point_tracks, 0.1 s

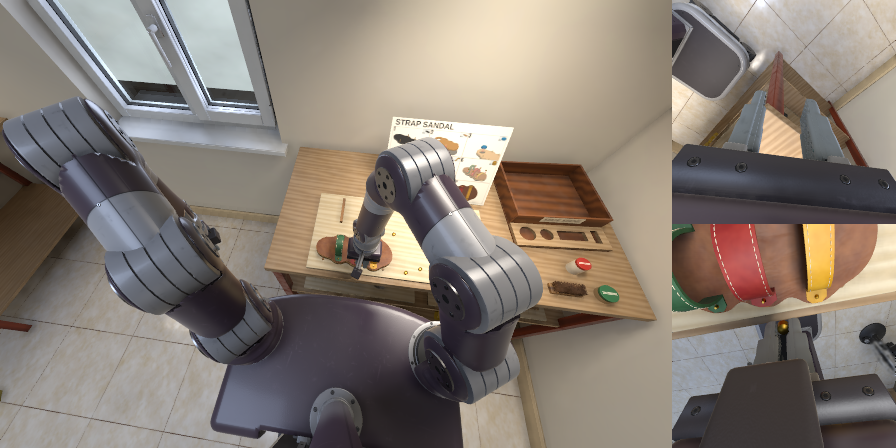R 83 124 809, 1 51 86, 99 11 -8, 11. L -355 93 739, -1 50 86, -42 -79 45, 38. Base. Camera 849, 0 -51 -86
0: (364.0, 245.4, 0.706)
1: (355.9, 261.1, 0.810)
2: (365.6, 262.3, 0.807)
10: (194.9, 236.0, 0.635)
11: (212.2, 246.5, 0.752)
12: (216.3, 263.2, 0.726)
base: (0.000, 0.000, 0.000)

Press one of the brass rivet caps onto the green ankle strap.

0: (345.4, 243.6, 0.717)
1: (340.9, 259.5, 0.821)
2: (347.0, 260.3, 0.819)
